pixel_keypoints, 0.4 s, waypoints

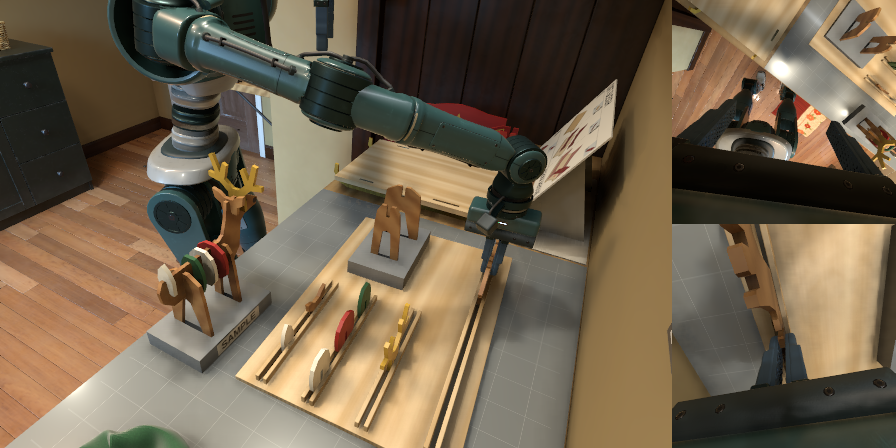R 277 75 781, -2 83 55, -90 -26 36, 6. L -21 -361 840, -2 83 56, -8 55 -83, 110. Base. Camera 543, 2 -83 -56

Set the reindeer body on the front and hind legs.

R669470494658558496647553493 B500500500
